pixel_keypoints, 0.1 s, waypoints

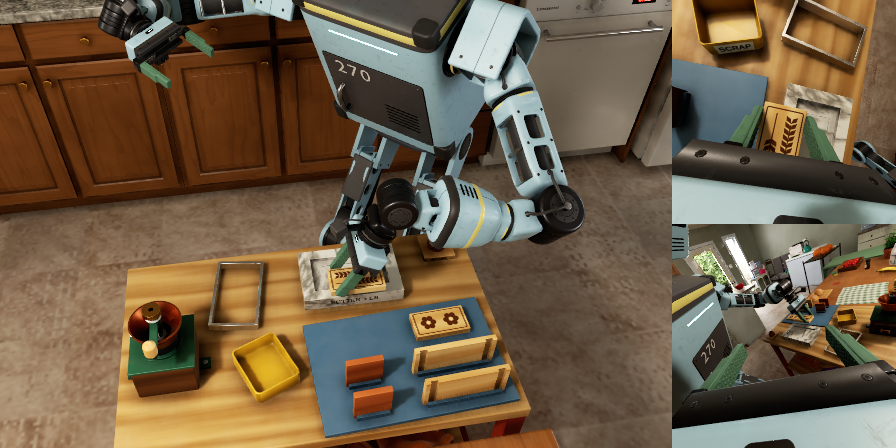R -304 -324 1353, 77 57 -28, -63 64 -45, 110. L 7 104 1287, -49 67 56, -16 -70 70, 57. Base. Camera 1081, 0 -70 -71

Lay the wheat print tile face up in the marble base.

R311220500374238500328288500 L532490528499532522506570529 B500500499
